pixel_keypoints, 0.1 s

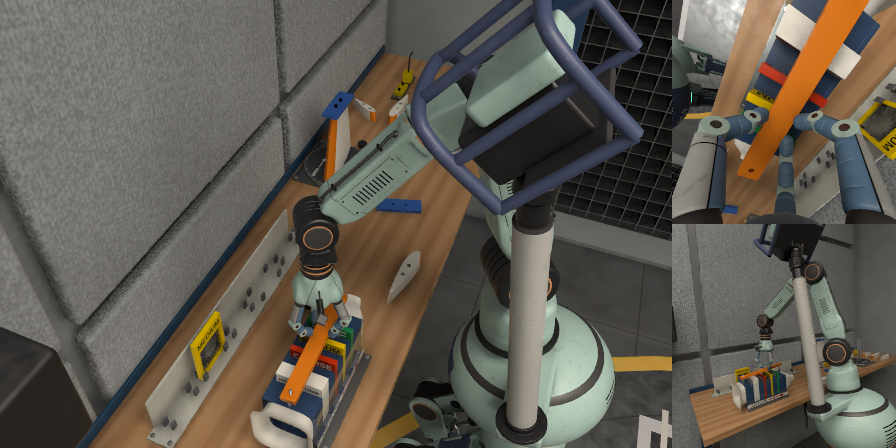R -34 197 1210, 0 78 62, -91 -25 32, 30, tips 0 -28 147, 15 13 144, -18 14 145. Base. Camera 1148, 0 -72 -69

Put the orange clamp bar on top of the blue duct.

R480585502490657504473649500t500512495i497494498m506491497 B500500500
